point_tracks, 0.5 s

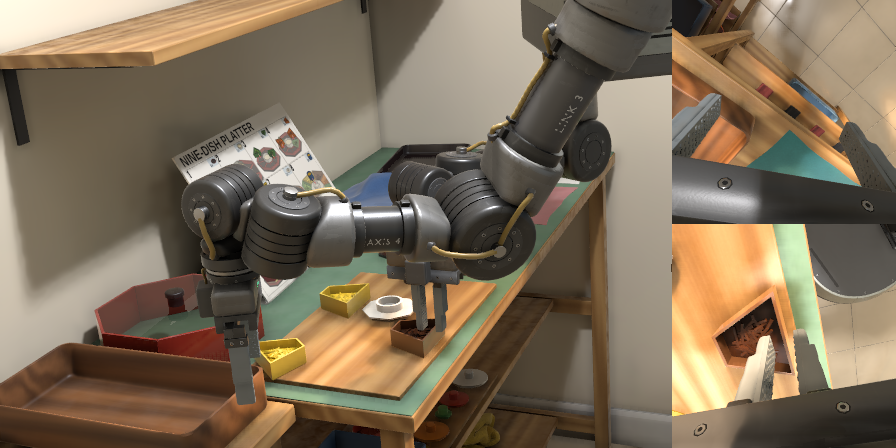R 143 146 1567, 10 94 32, 89 6 -46, 19. L -103 172 1235, 10 94 31, 2 31 -95, 110. Base. Camera 695, -10 -94 -31
0: (424.7, 245.4, 1.529)
1: (418.2, 319.2, 1.576)
2: (442.5, 321.9, 1.558)
10: (234.0, 274.1, 1.197)
11: (244.1, 394.4, 1.173)
12: (250.4, 345.3, 1.296)
base: (0.000, 0.000, 0.000)

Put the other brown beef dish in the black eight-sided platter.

0: (425.2, 253.1, 1.532)
1: (418.7, 326.4, 1.579)
2: (442.9, 329.3, 1.562)
10: (234.0, 274.2, 1.197)
11: (244.1, 394.5, 1.173)
12: (250.4, 345.4, 1.296)
